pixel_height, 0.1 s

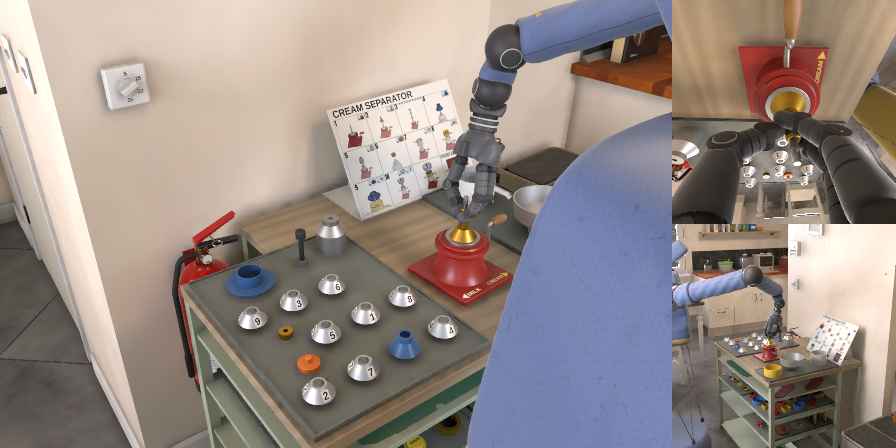R 255 682 1201, -20 95 -24, 58 -8 -81, 0, tips 0 -8 174, 15 -4 172, -15 16 180. Base. Camera 849, -1 51 86, 100 3 0

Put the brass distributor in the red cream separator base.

R461211165500500500503t500489501i500520505m500502497 B500500500
